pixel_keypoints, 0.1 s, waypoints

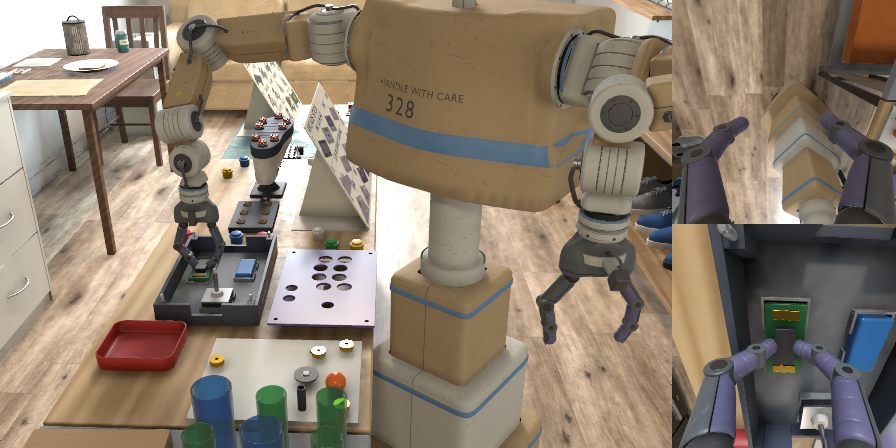R -288 82 1511, 2 92 40, 100 0 -6, 15, tips 0 -15 145, 0 16 145. L 333 145 936, 2 91 42, -100 3 -1, 78, tips 0 48 146, 0 -47 147. Base. Camera 749, -2 -90 -43

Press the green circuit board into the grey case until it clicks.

R359466492360543493370543494t500530482i500458472 L759542500709661501785659499t500500500i500499500 B500500501
